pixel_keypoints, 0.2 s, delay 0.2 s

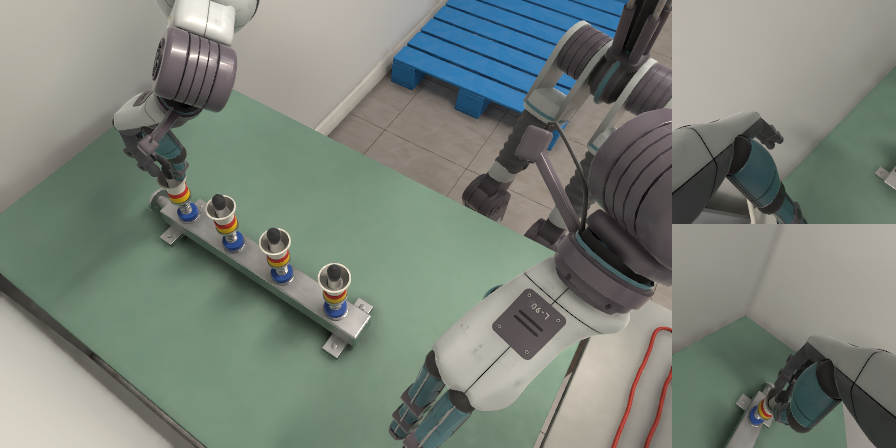R -276 -93 793, 2 55 84, -86 -42 29, 18, tips 20 34 153, 34 74 154, 9 72 153. L 119 149 464, 1 55 83, 77 -54 35, 119, tips 21 13 152, 30 -130 154, 6 -130 154. Base. Camera 794, -2 -55 -83

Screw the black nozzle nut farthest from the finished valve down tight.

R304332500343409511317419489t501502500i500505500m500506501 L655666501671667500572810501 B500500500
